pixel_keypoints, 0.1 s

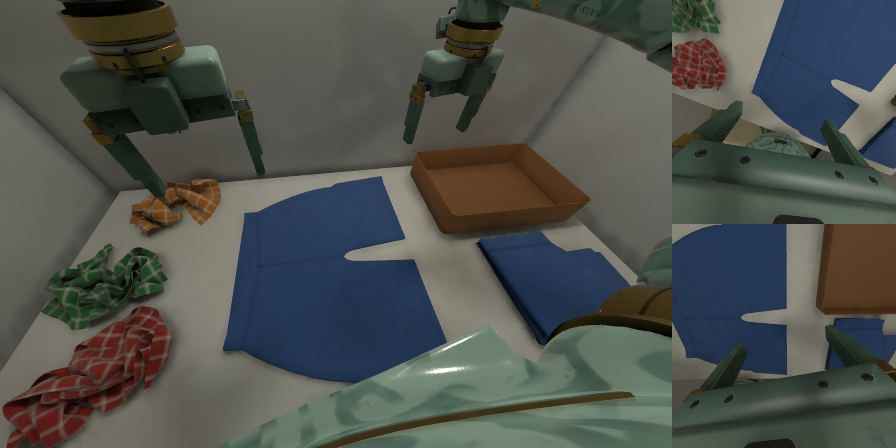R 190 -178 421, 0 62 79, 94 -27 21, 110. L -158 -63 280, 0 62 78, 94 -27 21, 110. Base. Head -20 52. Camera 548, 0 -62 -78

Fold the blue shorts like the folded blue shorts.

R628242499 L308252498 B514492502
